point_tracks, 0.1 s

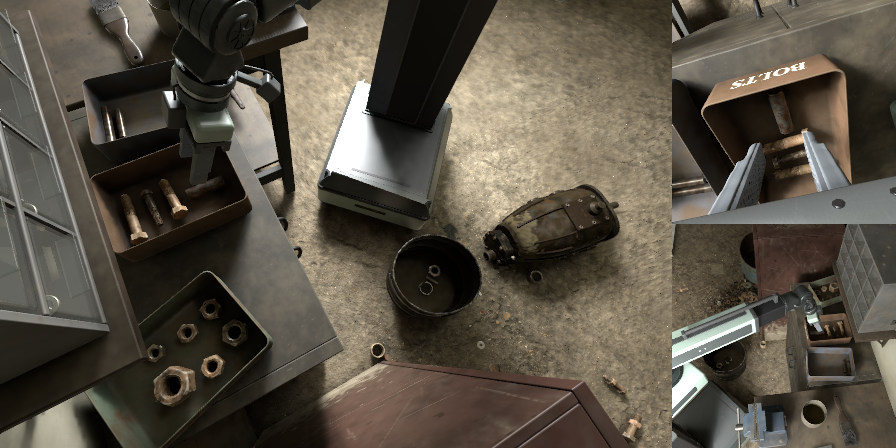R -227 -96 553, -41 47 78, 43 85 -29, 43. Camera 1490, 6 -35 -93
0: (200.3, 107.3, 0.459)
1: (186.4, 147.0, 0.562)
2: (198.6, 178.7, 0.544)

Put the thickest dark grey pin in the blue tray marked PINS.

0: (200.6, 108.2, 0.460)
1: (186.6, 147.6, 0.563)
2: (198.8, 179.2, 0.545)
